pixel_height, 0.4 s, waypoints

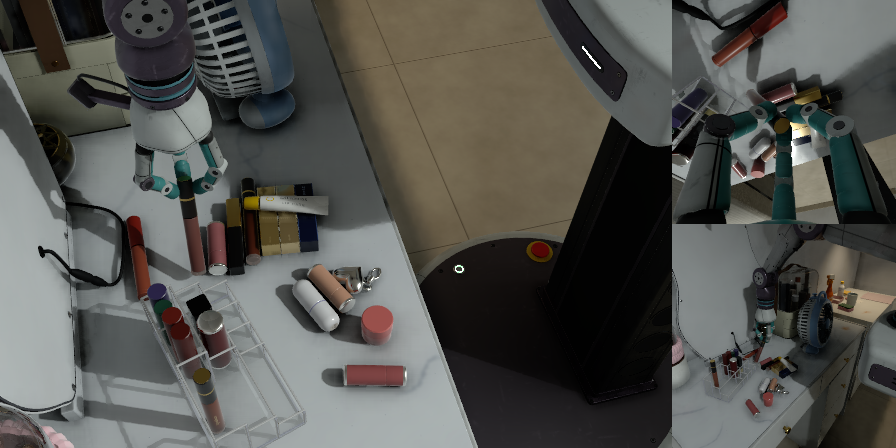R -156 622 520, -1 100 0, 72 1 69, 12, tips 0 -14 123, 8 5 121, -12 7 123. Camera 723, 0 80 60, 100 1 0

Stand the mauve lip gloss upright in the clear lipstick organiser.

R174152157498465513488t500505498i499499499m506495497
